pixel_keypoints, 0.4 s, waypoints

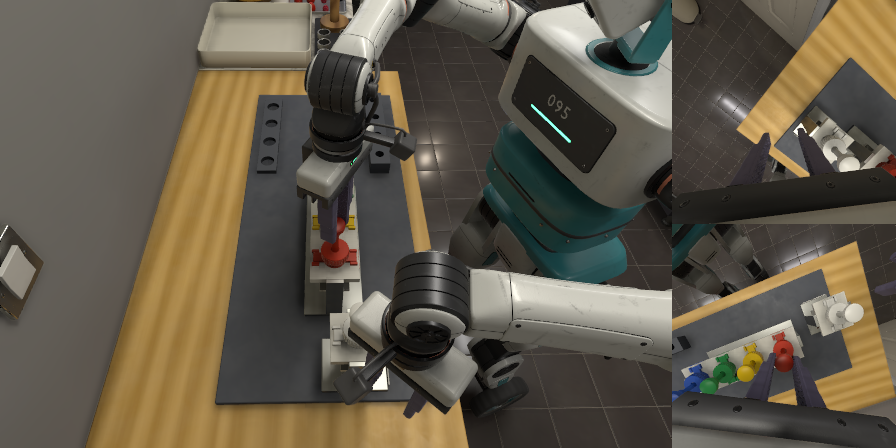R -2 2 685, -2 61 79, -48 69 -55, 31. L 75 218 569, -2 61 79, -76 -53 39, 50. Base. Camera 777, 2 -61 -79

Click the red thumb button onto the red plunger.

R499422505504489500492515509 L569696500
